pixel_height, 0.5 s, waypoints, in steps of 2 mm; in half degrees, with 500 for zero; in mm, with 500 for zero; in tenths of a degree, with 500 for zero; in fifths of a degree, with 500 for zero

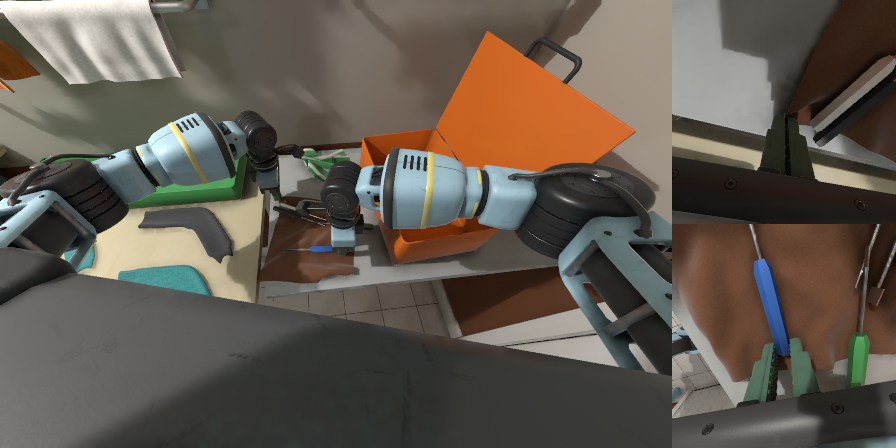R 15 505 258, 1 100 -5, -2 5 100, 14. L -173 508 427, 0 100 1, 15 1 -99, 2. Base. Head 9 57. Camera 1307, 0 84 54, 100 0 0

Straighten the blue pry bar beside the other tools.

R345243400499494499486 L275195400500500500498 B500500500 E500500
